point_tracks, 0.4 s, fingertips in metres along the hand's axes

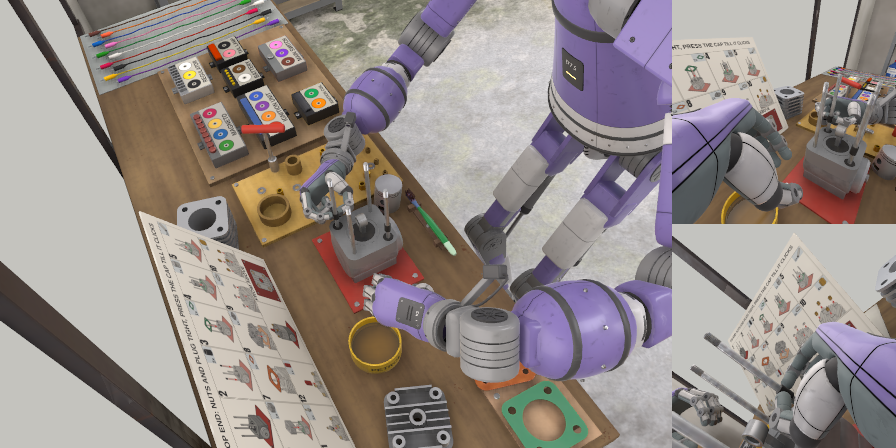R 1 -8 974, 41 73 -55, -91 35 -21, 1, tips 18 34 106, 19 55 108, 6 45 63, -10 43 56. L 100 97 836, 11 -5 99, 98 18 -10, 28, tips 15 -25 125, 21 -69 125, 4 -68 125, -13 -69 122. Base. Camera 891, -11 -59 -80
0: (309.9, 173.1, 1.040)
1: (340.7, 216.6, 0.976)
2: (330.0, 220.7, 0.972)
3 thumb: (0.018, 0.034, 0.106)
4 index: (0.019, 0.055, 0.108)
5 middle: (0.006, 0.045, 0.063)
6 ring: (-0.010, 0.043, 0.056)
10: (401.2, 300.4, 0.717)
11: (415.9, 288.9, 0.834)
12: (384.7, 282.7, 0.839)
13 thumb: (0.015, -0.025, 0.125)
14 index: (0.021, -0.069, 0.125)
15 middle: (0.004, -0.068, 0.125)
16 ring: (-0.013, -0.069, 0.122)
base: (0.000, 0.000, 0.000)

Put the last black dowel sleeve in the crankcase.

0: (309.8, 173.1, 1.040)
1: (341.9, 216.1, 0.977)
2: (328.6, 221.2, 0.972)
3 thumb: (0.018, 0.031, 0.106)
4 index: (0.019, 0.058, 0.108)
5 middle: (0.007, 0.046, 0.063)
6 ring: (-0.010, 0.042, 0.056)
10: (401.1, 300.4, 0.717)
11: (415.9, 289.0, 0.834)
12: (384.5, 282.8, 0.839)
14 index: (0.021, -0.068, 0.125)
